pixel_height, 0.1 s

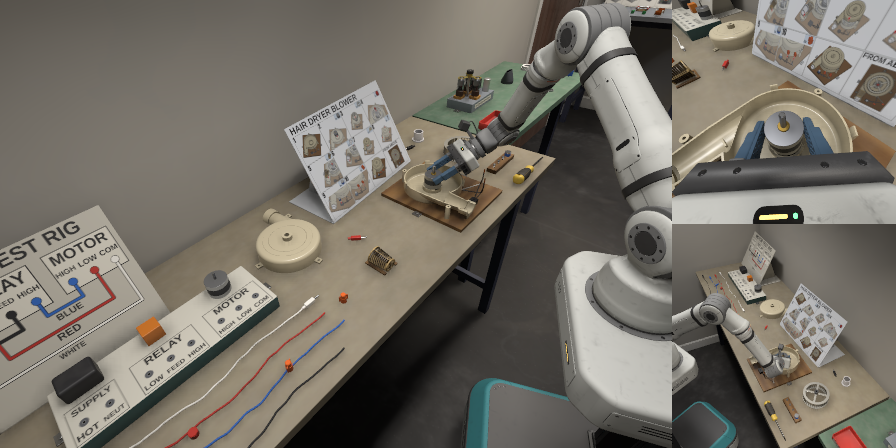R 249 637 966, -84 54 -8, -10 -1 99, 51. Base. Camera 701, -5 64 77, 100 8 0

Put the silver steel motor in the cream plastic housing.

R433175059500500500490 B500500500
